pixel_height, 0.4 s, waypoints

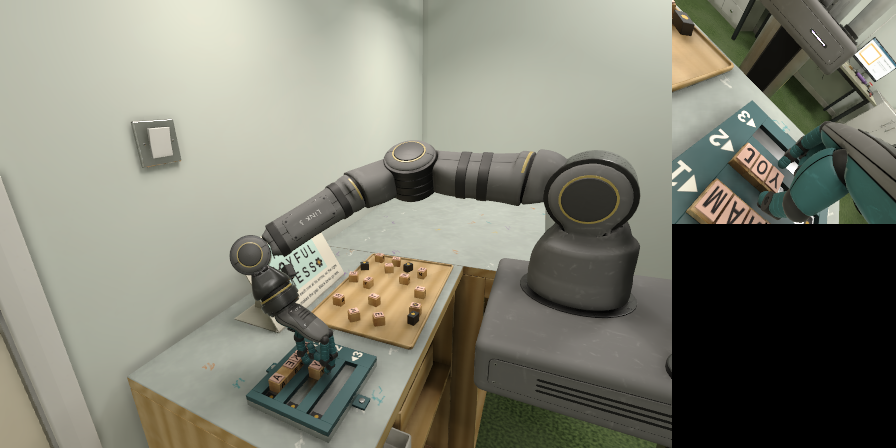R -63 413 495, -2 100 4, 85 4 -53, 19, tips 13 18 104, 12 62 105, 5 37 60. Base. Camera 452, -2 31 95, 100 7 0

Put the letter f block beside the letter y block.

R321335070500483500499t500500500i500500500m500500500 B500500501
